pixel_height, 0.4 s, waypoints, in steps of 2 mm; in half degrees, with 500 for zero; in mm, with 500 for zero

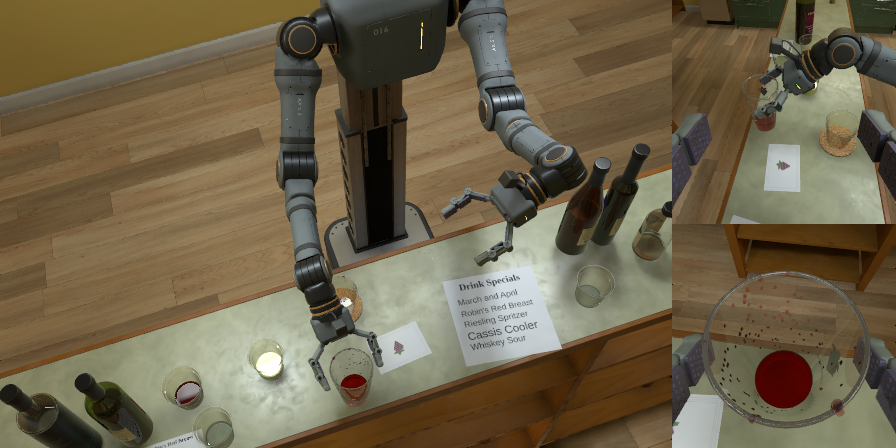R -65 1321 493, 32 61 -73, -92 0 -40, 106. L 147 1080 666, -85 35 -40, -43 0 90, 106. Camera 2504, -6 83 55, 100 8 0

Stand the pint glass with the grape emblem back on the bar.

R340344614500500501499 L458238712
